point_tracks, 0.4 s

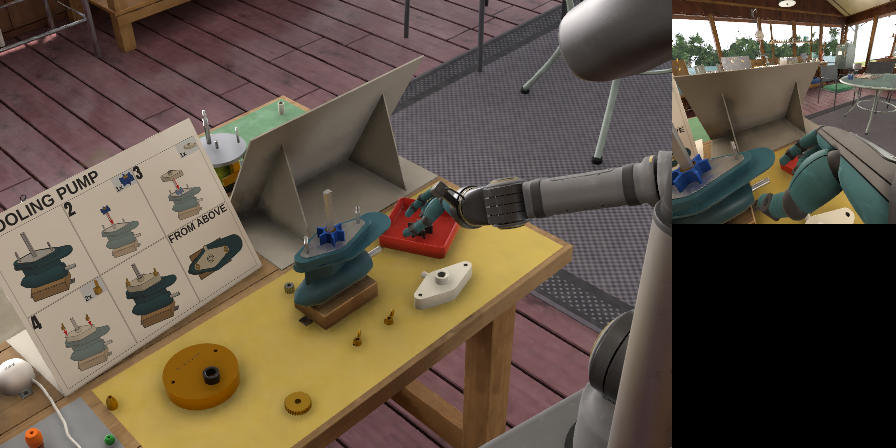R 120 -4 1396, -70 51 50, 14 -59 79, 26, tips 13 13 104, 13 66 105, 5 37 63. Base. Camera 1013, -6 -80 -60
0: (465.8, 180.8, 1.336)
1: (408.0, 228.9, 1.378)
2: (409.8, 212.3, 1.414)
3: (0.013, 0.013, 0.104)
4: (0.013, 0.066, 0.105)
5: (0.005, 0.037, 0.063)
base: (0.000, 0.000, 0.000)

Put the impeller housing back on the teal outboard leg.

0: (518.5, 219.0, 1.388)
1: (457.1, 261.4, 1.420)
2: (455.7, 244.2, 1.457)
